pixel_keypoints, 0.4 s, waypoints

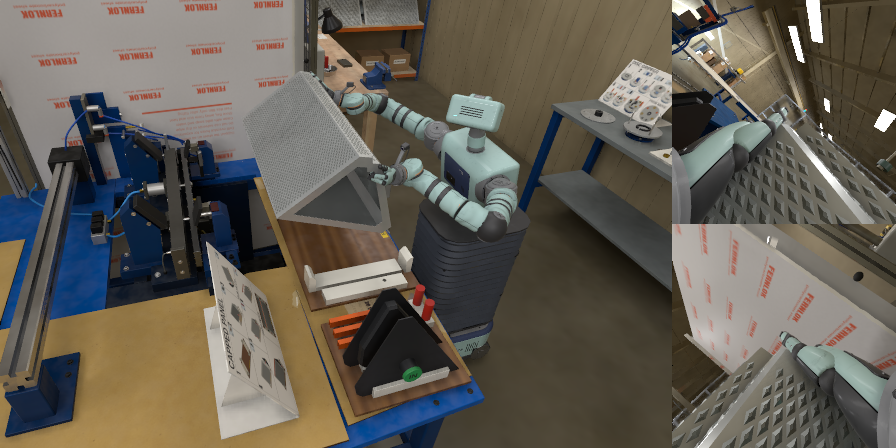R -113 -521 1715, -79 12 -60, -54 -59 60, 0, tips 55 80 67, 19 42 61, 4 39 46. L 74 -151 1269, -96 -21 -20, -5 -57 82, 0, tips 56 -80 66, 19 -42 58, 4 -38 46. Base. Camera 1984, 5 -78 -62

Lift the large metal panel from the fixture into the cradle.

R511309500487316508484314508t498501501i500499496m500503498 L585444505545439514545445515t498500501i500500496m500497498 B500500500
